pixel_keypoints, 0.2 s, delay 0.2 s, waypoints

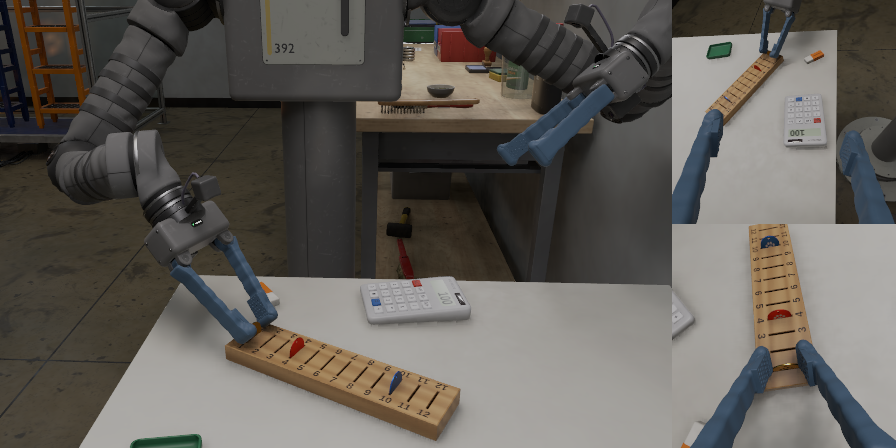R -103 122 747, 60 80 -6, -52 33 -79, 27. L 246 -94 781, -75 65 7, 1 -10 99, 124. Camera 445, 0 -92 -39

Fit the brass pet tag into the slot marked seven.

R361500483424610469414621497
